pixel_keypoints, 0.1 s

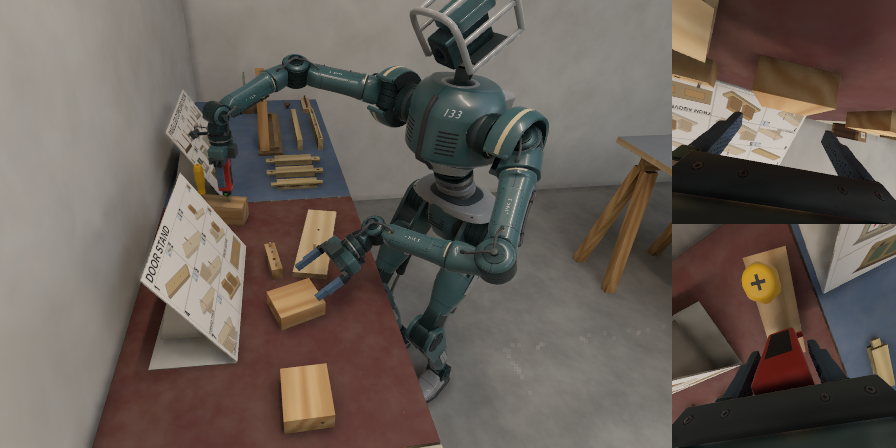R -346 -144 1332, -4 81 59, 8 -58 81, 64. L -65 141 1076, -80 59 -8, 46 52 -72, 110. Base. Camera 822, 3 -82 -58

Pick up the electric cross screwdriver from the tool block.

R384377500387435512391425488 B500500500
